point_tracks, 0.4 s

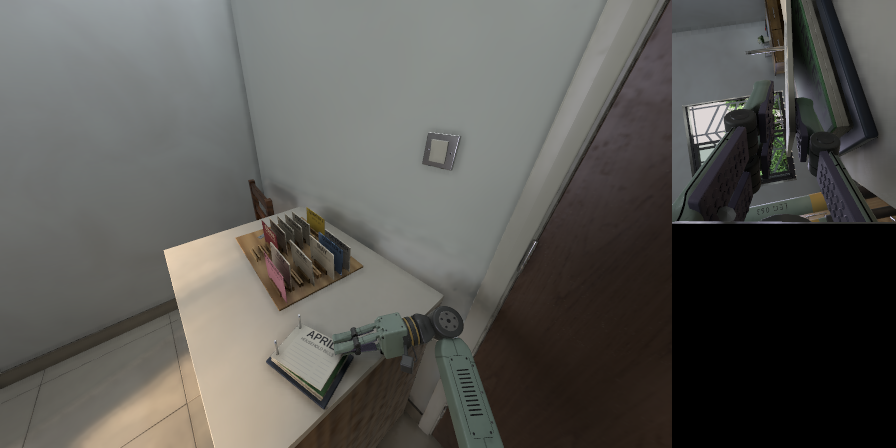R 13 282 514, -98 19 -6, 15 90 41, 14. Base. Camera 552, 0 -86 -50
0: (391.2, 334.4, 0.522)
1: (339.8, 340.8, 0.507)
2: (341.8, 350.9, 0.521)
base: (0.000, 0.000, 0.000)

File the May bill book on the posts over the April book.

0: (396.2, 333.1, 0.523)
1: (345.0, 339.6, 0.508)
2: (346.9, 349.6, 0.522)
